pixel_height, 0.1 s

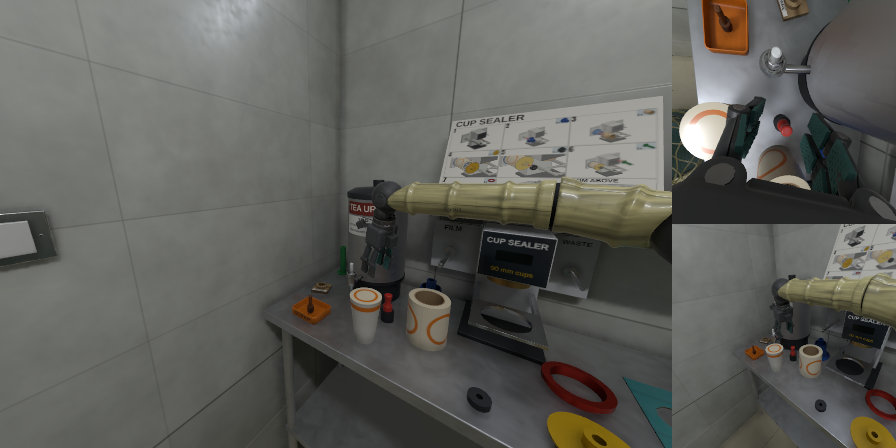R 127 284 666, -6 97 25, 78 -11 61, 58. Base. Camera 477, 0 22 98, 100 0 0

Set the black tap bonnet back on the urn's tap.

R385275159480477491500 B500500500
